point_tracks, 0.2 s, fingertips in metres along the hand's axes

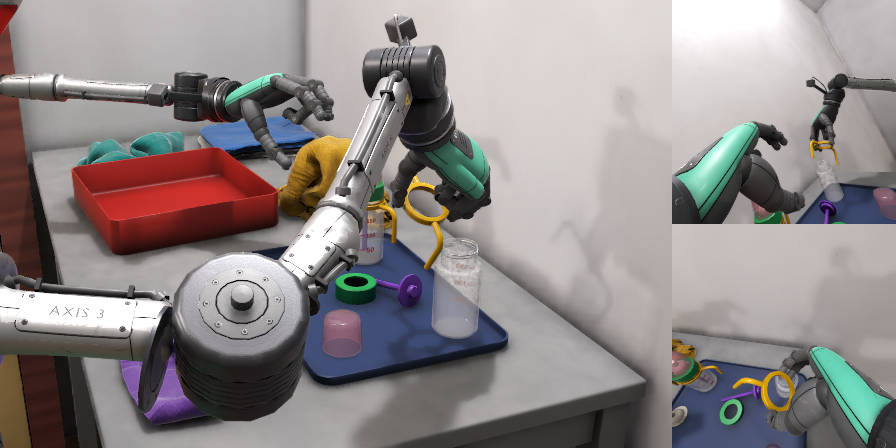R 107 -25 998, -29 60 74, 95 12 27, 53, tips 15 12 124, 24 80 125, 6 79 126, -10 43 56, -22 42 51. L -45 -117 1150, 60 73 -33, -59 68 44, 73, tips 15 -3 125, 23 -91 125, 7 -91 125, -10 -41 66, -22 -39 60. Base. Camera 530, 1 -93 -38
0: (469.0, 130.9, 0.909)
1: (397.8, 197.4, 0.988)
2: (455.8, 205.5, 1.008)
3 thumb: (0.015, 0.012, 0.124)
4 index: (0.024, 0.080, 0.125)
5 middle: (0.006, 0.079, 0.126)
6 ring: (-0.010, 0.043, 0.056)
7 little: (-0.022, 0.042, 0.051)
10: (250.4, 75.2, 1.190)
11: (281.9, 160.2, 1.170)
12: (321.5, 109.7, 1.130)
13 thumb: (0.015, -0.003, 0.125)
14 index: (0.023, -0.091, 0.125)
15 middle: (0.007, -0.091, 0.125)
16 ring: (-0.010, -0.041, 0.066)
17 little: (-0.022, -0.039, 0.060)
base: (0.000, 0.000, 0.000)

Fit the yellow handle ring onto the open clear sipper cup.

0: (471.9, 122.1, 0.924)
1: (415.7, 201.3, 0.998)
2: (463.2, 206.7, 1.009)
3 thumb: (0.015, 0.020, 0.124)
4 index: (0.023, 0.076, 0.125)
5 middle: (0.006, 0.075, 0.125)
6 ring: (-0.010, 0.042, 0.056)
7 little: (-0.021, 0.041, 0.052)
10: (250.2, 75.1, 1.189)
11: (281.8, 160.1, 1.170)
12: (321.3, 109.7, 1.130)
15 middle: (0.007, -0.090, 0.125)
16 ring: (-0.010, -0.041, 0.065)
17 little: (-0.021, -0.040, 0.059)
